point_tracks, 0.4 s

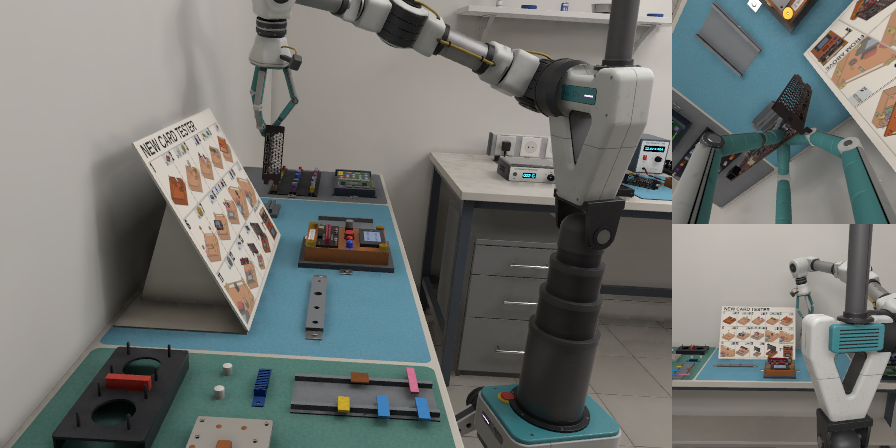R -147 -198 1183, -10 85 52, -97 3 -23, 0, tips 0 -5 198, 2 5 198, -6 3 198. Base. Camera 398, 6 -95 -31
0: (268.6, 75.3, 1.121)
1: (271.2, 130.7, 1.185)
2: (261.9, 130.6, 1.181)
3: (0.000, -0.005, 0.198)
4: (0.002, 0.005, 0.198)
5: (-0.006, 0.003, 0.198)
base: (0.000, 0.000, 0.000)

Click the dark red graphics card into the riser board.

0: (312.9, 81.0, 1.074)
1: (318.0, 135.9, 1.149)
2: (301.6, 136.3, 1.142)
3: (0.000, 0.010, 0.192)
4: (-0.015, -0.009, 0.189)
5: (0.012, -0.007, 0.190)
